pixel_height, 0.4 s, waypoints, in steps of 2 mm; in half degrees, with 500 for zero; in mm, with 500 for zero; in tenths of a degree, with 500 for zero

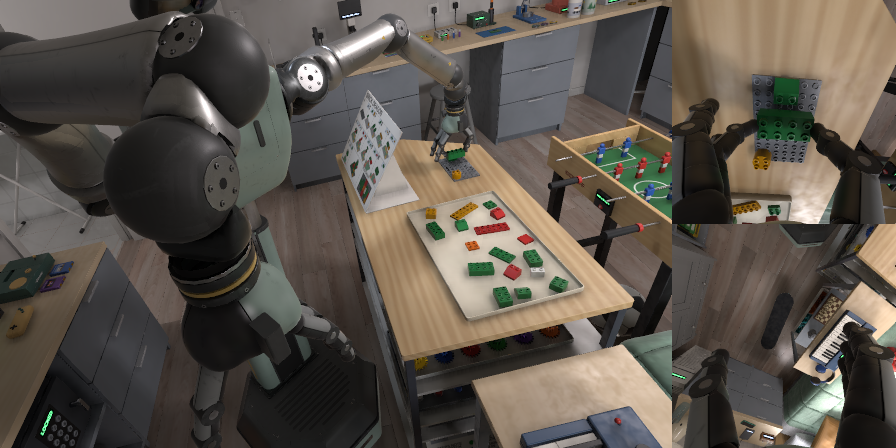R -120 347 215, 0 100 0, 72 0 69, 126, tips 0 -75 145, 23 74 147, 0 74 147, -23 74 147. L 310 771 1360, -1 100 -1, 99 1 17, 57, tips 0 39 145, 23 -79 145, 0 -36 146, -23 -78 145. Base. Camera 1631, -11 60 79, 99 17 0

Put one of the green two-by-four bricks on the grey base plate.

R274386642500500500500 L454150429501500500486t500475494i500500500m500537488r500500500 B500500500
